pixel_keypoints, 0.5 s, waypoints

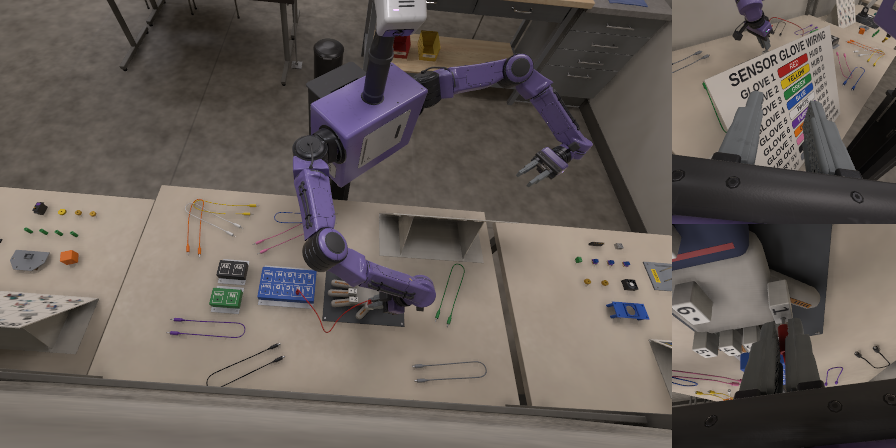R 127 270 1081, -59 36 73, -6 88 -48, 10. L 646 -157 1078, -85 53 -6, -51 -77 38, 38. Base. Camera 1960, 6 -47 -88

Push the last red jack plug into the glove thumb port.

R560608514535614510535622515 L716403500 B500500500
